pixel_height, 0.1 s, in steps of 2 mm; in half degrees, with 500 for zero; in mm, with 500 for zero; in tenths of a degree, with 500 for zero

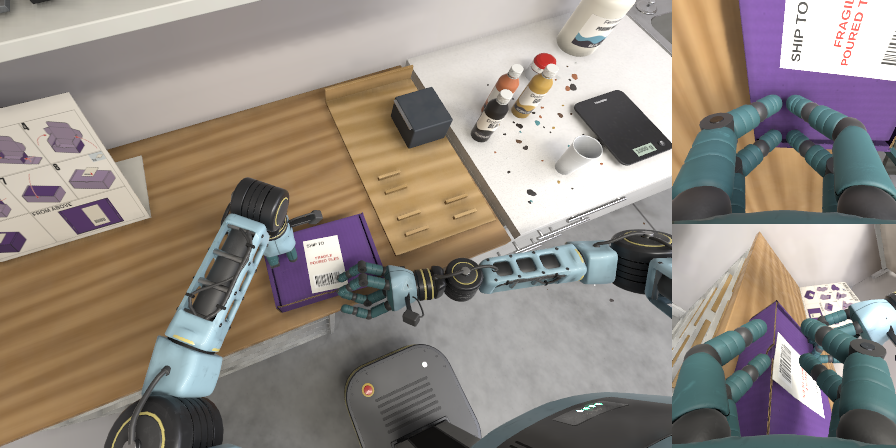R 25 641 122, -99 15 -8, -17 -81 56, 28, tips 18 -22 131, 19 22 131, -19 22 131, -19 -21 131. L -109 653 220, -1 100 4, 30 4 -95, 3, tips 19 9 131, 19 -10 131, -19 -10 131, -19 10 131. Base. Camera 1638, 1 92 39, 100 -1 0

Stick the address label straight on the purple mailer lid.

R335292500482500495501t500500500i500500500m500500500r500499500 L280247490500500500502t500502500i500500500m500500500r500500501 B500500500
